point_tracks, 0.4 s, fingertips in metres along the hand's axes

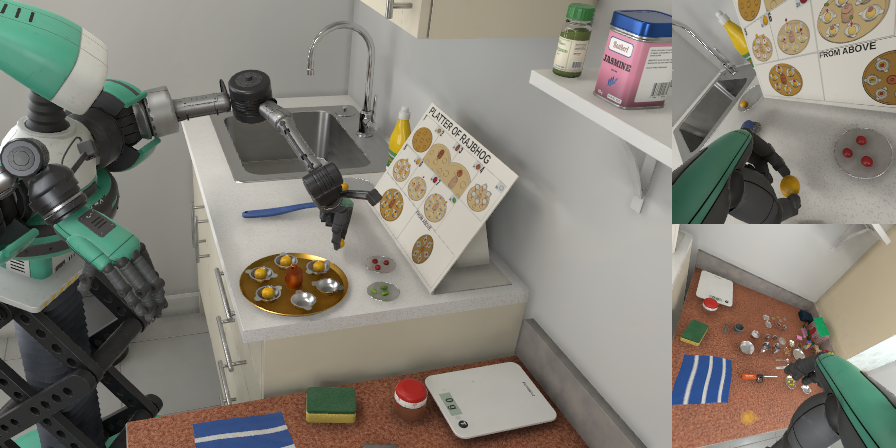R -298 98 931, -6 87 50, 96 19 -21, 96, tips 15 -12 123, 21 106 124, 4 106 125, -13 107 122, -28 104 102. L 8 34 1485, -6 85 52, -29 48 -83, 11, tips 15 -28 124, 16 -64 125, 6 -44 73, -9 -40 64, -21 -39 58. Base. Camera 813, 6 -87 -50
0: (111.4, 218.2, 0.871)
1: (83.6, 284.8, 0.943)
2: (158.1, 302.5, 0.919)
3 thumb: (0.015, -0.012, 0.123)
4 index: (0.021, 0.106, 0.124)
5 middle: (0.004, 0.106, 0.125)
6 ring: (-0.013, 0.107, 0.122)
7 little: (-0.028, 0.104, 0.102)
10: (342.0, 190.8, 1.423)
11: (336.6, 242.1, 1.472)
12: (340.6, 235.0, 1.498)
13 thumb: (0.015, -0.028, 0.124)
14 index: (0.016, -0.064, 0.125)
15 middle: (0.006, -0.044, 0.073)
16 ring: (-0.009, -0.040, 0.064)
17 little: (-0.021, -0.039, 0.058)
base: (0.000, 0.000, 0.000)

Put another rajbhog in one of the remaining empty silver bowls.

0: (111.3, 218.2, 0.871)
1: (83.5, 284.7, 0.943)
2: (158.1, 302.4, 0.919)
10: (332.9, 214.2, 1.337)
11: (327.8, 267.4, 1.387)
12: (331.6, 260.5, 1.410)
13 thumb: (0.015, -0.030, 0.124)
14 index: (0.016, -0.062, 0.125)
15 middle: (0.006, -0.044, 0.072)
16 ring: (-0.010, -0.040, 0.064)
17 little: (-0.021, -0.039, 0.059)
